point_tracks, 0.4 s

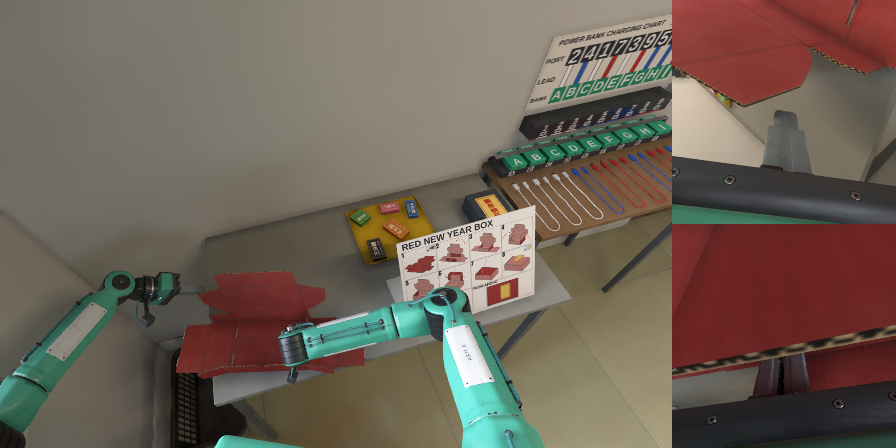R -84 326 1096, 8 13 99, -100 -1 8, 2. L -387 189 1042, 74 14 65, -63 50 60, 0. Base. Camera 1872, -5 -62 -78
0: (300.1, 339.5, 0.978)
1: (310.7, 332.2, 1.096)
2: (303.3, 332.0, 1.097)
10: (153.8, 288.3, 0.963)
11: (197.5, 290.8, 1.048)
12: (200.3, 288.1, 1.036)
base: (0.000, 0.000, 0.000)

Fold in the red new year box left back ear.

0: (300.6, 339.1, 0.986)
1: (310.6, 333.4, 1.103)
2: (304.1, 333.3, 1.105)
10: (167.8, 312.0, 1.027)
11: (208.3, 308.5, 1.113)
12: (210.7, 306.0, 1.101)
